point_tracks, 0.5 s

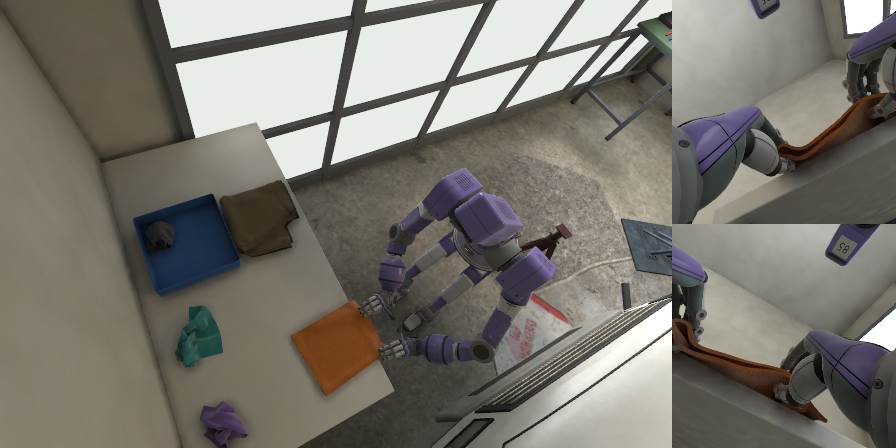R 106 358 1485, -80 38 -47, 24 -51 -82, 12, tips 16 36 122, 21 61 124, 4 64 124, -13 62 121. L 173 486 1442, -91 18 -37, -25 49 84, 3, tips 15 -36 126, 21 -55 127, 4 -54 126, -13 -49 121. Base. Camera 1469, 15 -46 -87
0: (384.6, 299.7, 1.541)
1: (360.9, 315.4, 1.498)
2: (363.3, 312.9, 1.472)
3: (0.016, 0.036, 0.122)
4: (0.021, 0.061, 0.124)
5: (0.004, 0.064, 0.124)
6: (-0.013, 0.062, 0.121)
10: (406.9, 341.3, 1.486)
11: (379.4, 351.1, 1.452)
12: (381.5, 349.9, 1.432)
13: (0.015, -0.036, 0.126)
14: (0.021, -0.055, 0.127)
15: (0.004, -0.054, 0.126)
16: (-0.013, -0.049, 0.121)
base: (0.000, 0.000, 0.000)

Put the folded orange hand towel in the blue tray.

0: (384.6, 299.7, 1.541)
1: (360.6, 315.7, 1.501)
2: (363.6, 312.6, 1.469)
3: (0.015, 0.029, 0.124)
4: (0.021, 0.064, 0.125)
5: (0.004, 0.064, 0.125)
6: (-0.013, 0.065, 0.121)
10: (407.0, 341.3, 1.486)
11: (379.6, 351.1, 1.450)
12: (381.4, 350.0, 1.434)
13: (0.018, -0.063, 0.115)
14: (0.020, -0.036, 0.120)
15: (0.004, -0.044, 0.122)
16: (-0.013, -0.048, 0.122)
